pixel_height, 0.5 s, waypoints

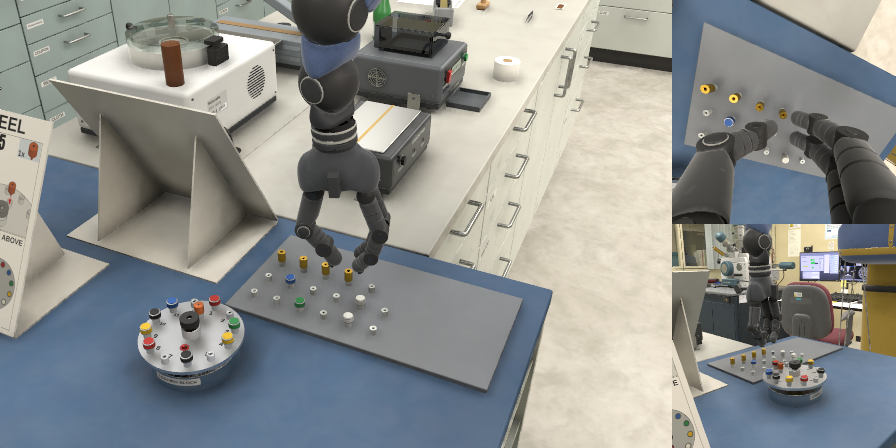R 15 589 822, 9 100 -2, 99 -9 -13, 15, tips 0 -19 176, 15 18 178, -15 18 178. Base. Camera 659, 0 55 84, 100 0 0

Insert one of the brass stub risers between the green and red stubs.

R346269041501500500501t500500500i500500500m500500499 B500500500
